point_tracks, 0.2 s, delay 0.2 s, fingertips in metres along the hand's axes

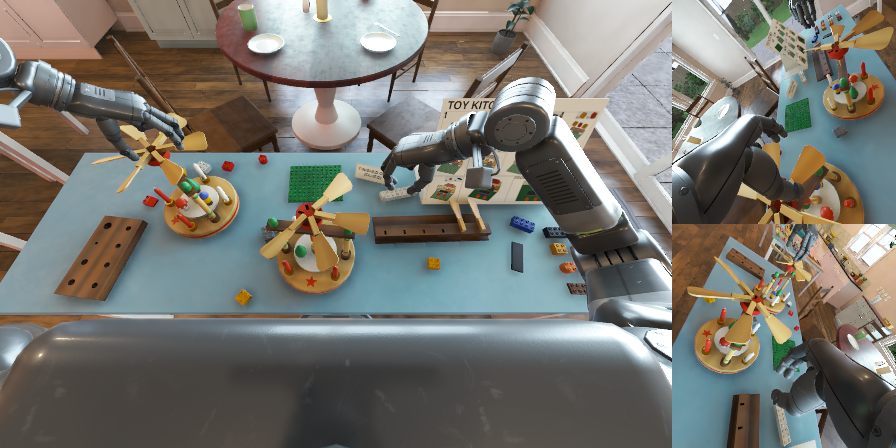R 138 -80 502, 0 46 89, -90 -38 20, 24, tips 15 28 124, 24 66 126, 6 66 125, -10 40 66, -22 39 59. L -379 -159 505, 0 46 89, -90 38 -20, 74, tips 15 -2 125, 24 -92 126, 6 -92 126, -10 -40 66, -21 -39 60. Base. Head 0 62. Camera 705, 0 -47 -88
0: (418.9, 140.8, 0.395)
1: (411.2, 188.5, 0.497)
2: (391.2, 181.2, 0.506)
3 thumb: (0.015, 0.028, 0.124)
4 index: (0.024, 0.066, 0.126)
5 middle: (0.006, 0.066, 0.125)
6 ring: (-0.010, 0.040, 0.066)
7 little: (-0.022, 0.039, 0.059)
10: (106.2, 93.9, 0.398)
11: (130.5, 154.7, 0.495)
12: (177.6, 140.5, 0.514)
13 thumb: (0.015, -0.002, 0.125)
14 index: (0.024, -0.092, 0.126)
15 middle: (0.006, -0.092, 0.126)
16 ring: (-0.010, -0.040, 0.066)
17 little: (-0.021, -0.039, 0.060)
base: (0.000, 0.000, 0.000)
head: (0.002, 1.083)

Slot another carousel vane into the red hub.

0: (463.7, 150.4, 0.432)
1: (448.1, 192.0, 0.536)
2: (428.4, 187.1, 0.542)
3 thumb: (0.015, 0.027, 0.124)
6 ring: (-0.010, 0.040, 0.067)
7 little: (-0.021, 0.039, 0.060)
10: (106.4, 93.9, 0.398)
11: (130.5, 154.7, 0.495)
12: (177.9, 140.4, 0.514)
15 middle: (0.006, -0.092, 0.125)
